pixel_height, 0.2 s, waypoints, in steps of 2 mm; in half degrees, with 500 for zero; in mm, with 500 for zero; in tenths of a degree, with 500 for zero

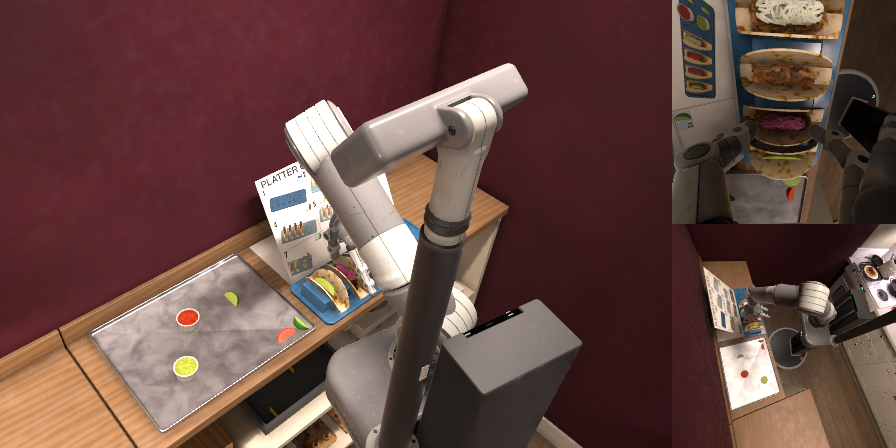R 92 1119 1103, 1 100 0, 68 -1 -74, 69, tips 0 -47 176, 30 125 156, 0 45 178, -30 124 157. Base. Camera 2083, 4 67 75, 100 -5 0

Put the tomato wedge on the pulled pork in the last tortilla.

R345259489499489501480t500512500i500500501m500488500r500500500 B500500500
